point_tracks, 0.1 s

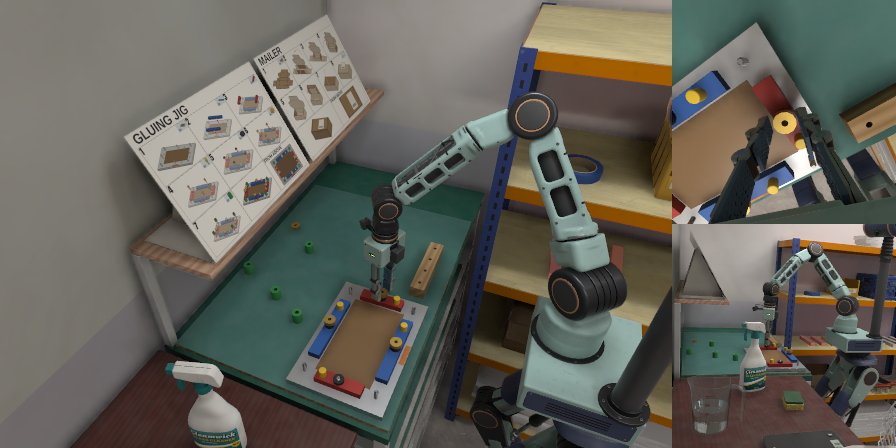R 122 170 1285, 2 78 62, 67 -47 57, 35. Base. Camera 1010, -3 -79 -62
0: (382.8, 253.8, 1.210)
1: (374.5, 293.3, 1.269)
2: (387.4, 281.9, 1.301)
base: (0.000, 0.000, 0.000)

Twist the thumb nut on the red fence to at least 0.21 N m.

0: (382.8, 253.8, 1.210)
1: (378.6, 289.6, 1.280)
2: (383.5, 285.5, 1.291)
